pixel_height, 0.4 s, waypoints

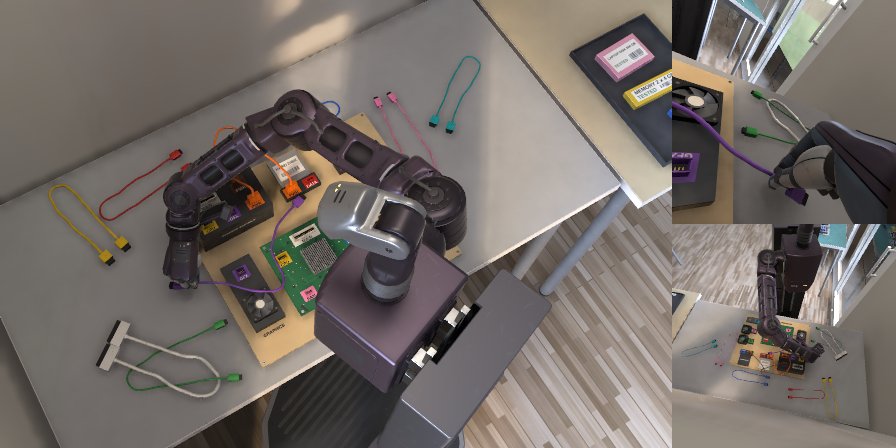R -222 1529 540, 5 100 -7, -12 -7 -99, 0, tips 13 35 106, 14 47 107, 5 38 53, -9 36 47, -18 35 42. Base. Camera 1583, 3 92 40, 100 -3 0

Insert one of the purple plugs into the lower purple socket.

R195283037500500501500t502528488i505473487m500500500r500499501l501499501 B500500500
